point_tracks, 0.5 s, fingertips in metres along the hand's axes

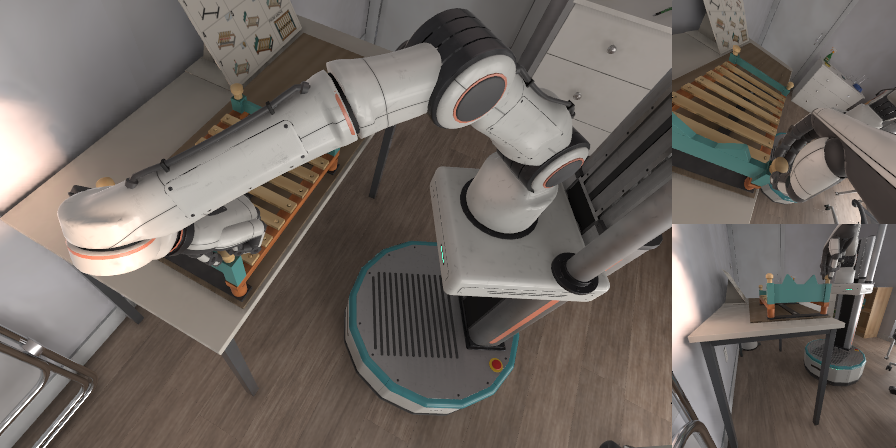R -200 44 702, -9 53 84, 60 -64 47, 23, tips 22 44 177, 34 88 178, 9 89 178, -14 58 81, -31 59 73. Base. Camera 1617, 8 -53 -84
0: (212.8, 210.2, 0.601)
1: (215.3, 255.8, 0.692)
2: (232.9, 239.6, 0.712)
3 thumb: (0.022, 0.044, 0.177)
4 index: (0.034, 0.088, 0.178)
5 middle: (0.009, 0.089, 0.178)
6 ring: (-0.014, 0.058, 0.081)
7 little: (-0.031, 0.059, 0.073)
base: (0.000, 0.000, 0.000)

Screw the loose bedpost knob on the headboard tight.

0: (212.3, 209.6, 0.601)
1: (211.8, 254.3, 0.692)
2: (237.0, 240.8, 0.711)
3 thumb: (0.021, 0.040, 0.177)
4 index: (0.034, 0.092, 0.178)
5 middle: (0.009, 0.092, 0.178)
6 ring: (-0.014, 0.058, 0.082)
7 little: (-0.031, 0.058, 0.075)
